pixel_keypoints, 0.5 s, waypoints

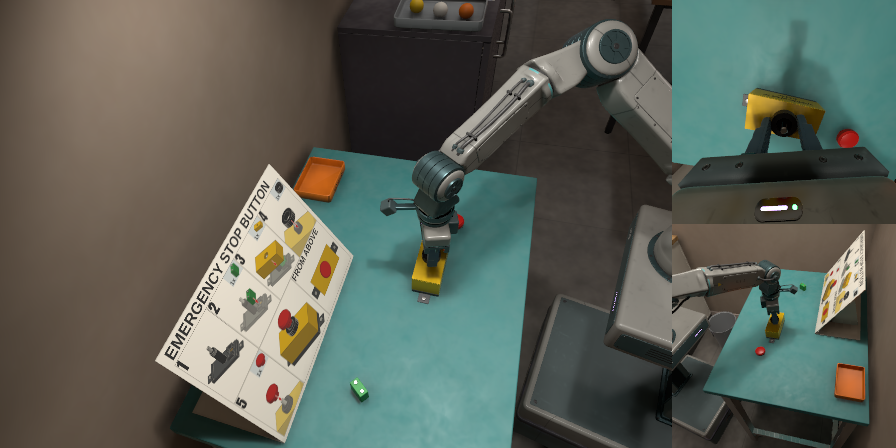R 197 59 991, 10 63 77, 0 -78 63, 37. Base. Camera 893, -11 -63 -77

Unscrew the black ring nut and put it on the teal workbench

R598484495596545508591535485
